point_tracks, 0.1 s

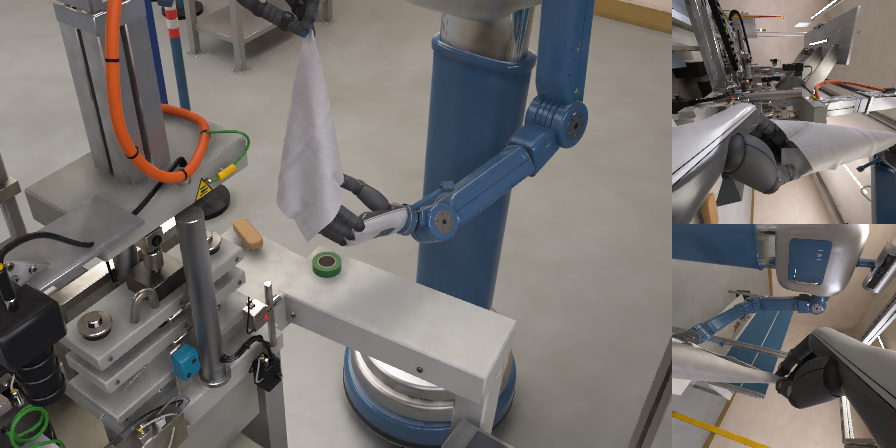R -58 -330 1275, 62 77 -16, 72 -47 51, 0, tips 22 67 173, 31 81 179, 6 66 175, -18 70 173, -39 73 155. L -28 -84 1476, -77 -62 -11, 43 -64 64, 14, tips 21 -49 176, 30 -84 177, 6 -84 178, -18 -84 173, -39 -87 155. Camera 1087, -1 -78 -63
0: (257.1, -24.6, 1.294)
1: (295.8, 28.6, 1.270)
2: (304.6, 24.6, 1.280)
3: (0.022, 0.067, 0.173)
4: (0.031, 0.081, 0.179)
5: (0.006, 0.066, 0.175)
6: (-0.018, 0.070, 0.173)
7: (-0.039, 0.073, 0.155)
10: (367.8, 218.5, 1.489)
11: (324.2, 174.7, 1.487)
12: (316.5, 185.3, 1.465)
13: (0.021, -0.049, 0.176)
14: (0.030, -0.084, 0.177)
15: (0.006, -0.084, 0.178)
16: (-0.018, -0.084, 0.173)
17: (-0.039, -0.087, 0.155)

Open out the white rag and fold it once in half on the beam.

0: (257.0, -24.6, 1.294)
1: (295.8, 28.7, 1.270)
2: (304.6, 24.6, 1.280)
3: (0.026, 0.090, 0.162)
4: (0.029, 0.061, 0.171)
5: (0.006, 0.062, 0.173)
10: (368.3, 219.7, 1.488)
11: (324.2, 176.6, 1.485)
12: (317.6, 185.6, 1.466)
13: (0.021, -0.052, 0.176)
15: (0.006, -0.083, 0.177)
16: (-0.018, -0.081, 0.173)
17: (-0.039, -0.084, 0.155)
